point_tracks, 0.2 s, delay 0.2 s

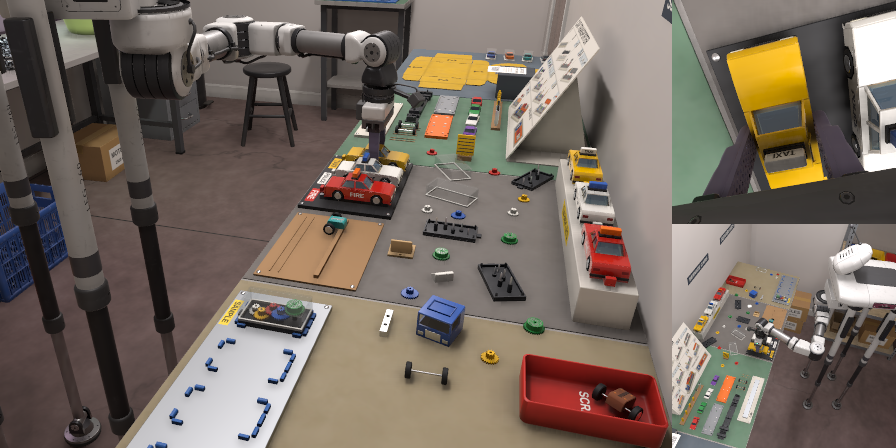R 89 -154 1305, 0 88 47, -27 46 -85, 49. Base. Camera 1322, 1 -88 -47
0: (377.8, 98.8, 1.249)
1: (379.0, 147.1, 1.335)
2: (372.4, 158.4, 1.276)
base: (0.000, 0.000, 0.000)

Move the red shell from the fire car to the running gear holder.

0: (378.3, 95.7, 1.245)
1: (379.8, 143.4, 1.337)
2: (371.9, 156.6, 1.268)
